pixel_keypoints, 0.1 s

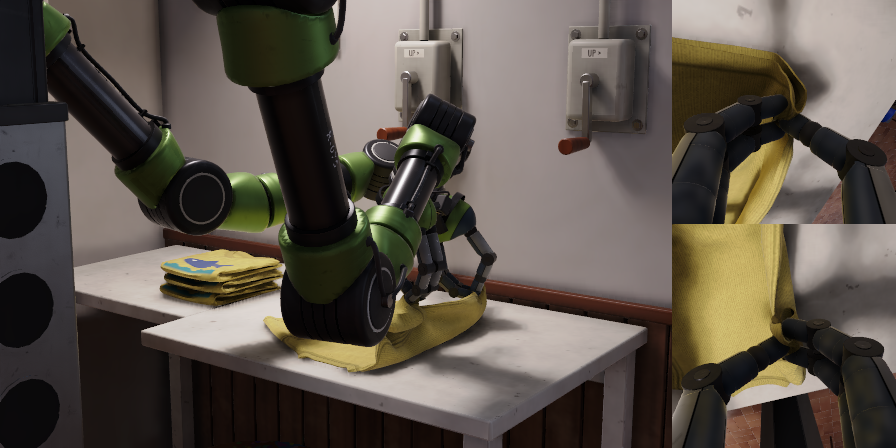R 106 95 1369, 8 99 12, 70 2 -71, 0, tips 0 -4 140, 12 6 144, -12 6 144. L 210 102 1513, 36 93 3, 85 -32 -41, 0, tips 0 5 140, 12 -6 143, -12 -5 143. Base. Camera 431, -1 -98 -18

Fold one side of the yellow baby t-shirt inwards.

R554473512557598511568600511t500522486i500479489m500479489 L597491508634592505624599505t500478486i500520489m500518490 B500500500
